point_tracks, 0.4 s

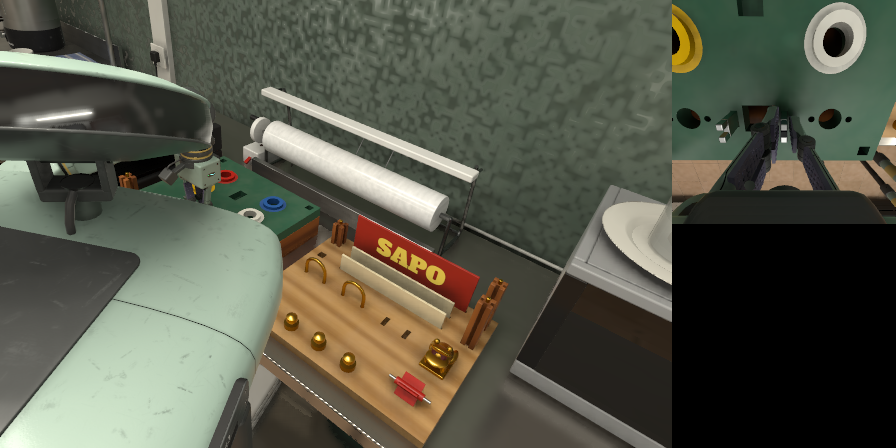R -300 -22 978, -10 80 59, 79 43 -44, 13. Base. Camera 704, 11 -80 -59
0: (197.0, 166.1, 0.907)
1: (196.6, 210.1, 0.985)
2: (206.3, 216.2, 0.970)
base: (0.000, 0.000, 0.000)

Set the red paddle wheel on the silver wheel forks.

0: (198.1, 152.4, 0.883)
1: (196.6, 197.9, 0.963)
2: (208.5, 205.3, 0.945)
